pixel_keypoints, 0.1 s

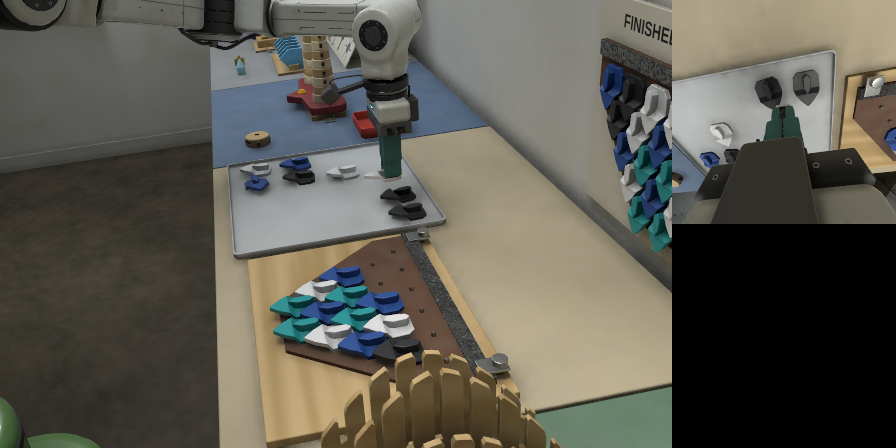R 91 -94 1107, 10 87 49, 17 47 -87, 6. Base. Camera 1334, -10 -87 -48

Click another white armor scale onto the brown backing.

R548325446550431447553438451
